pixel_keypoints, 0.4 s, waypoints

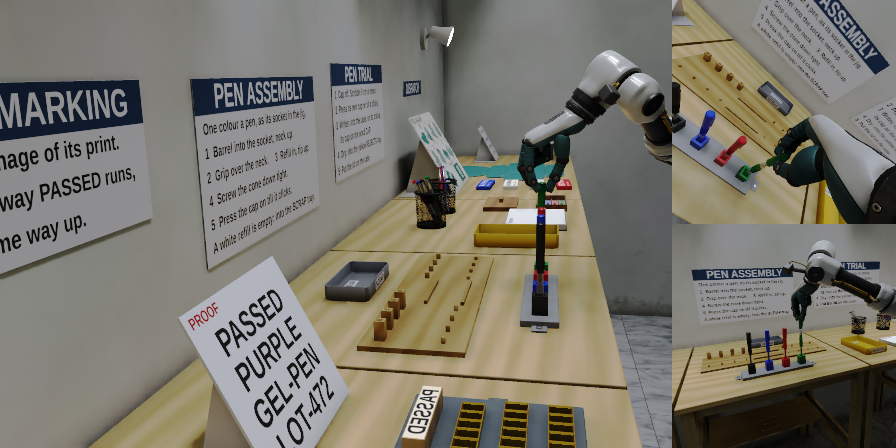R 378 -72 1280, 0 97 24, -98 -5 19, 6, tips 15 36 124, 23 57 125, 7 56 125, -10 43 56, -22 42 51. Base. Camera 394, -5 -98 -20

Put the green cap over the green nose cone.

R709370504710467505699467504t500508498i499495498m500496498r500500500l501499501 B500500500
